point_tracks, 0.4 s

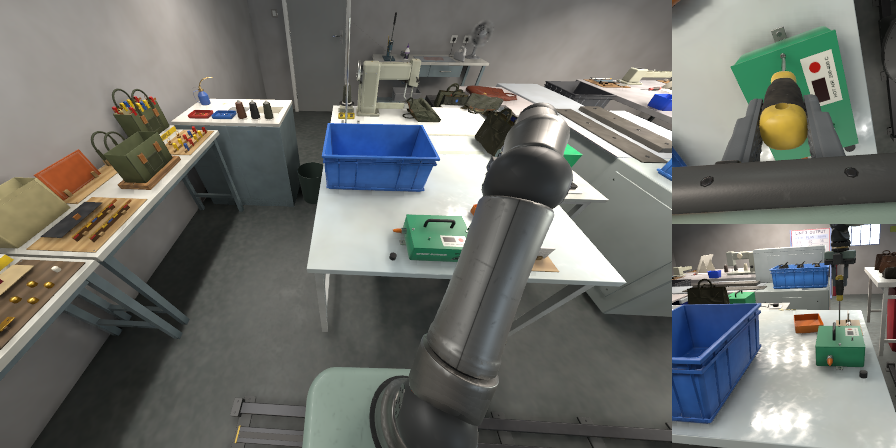R 486 -96 705, 1 70 72, -29 69 -66, 31. Base. Camera 704, 0 -69 -72
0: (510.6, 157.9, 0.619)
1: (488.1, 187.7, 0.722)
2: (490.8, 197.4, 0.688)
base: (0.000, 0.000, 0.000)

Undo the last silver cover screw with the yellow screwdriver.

0: (508.5, 160.8, 0.626)
1: (486.5, 190.7, 0.726)
2: (488.8, 198.7, 0.698)
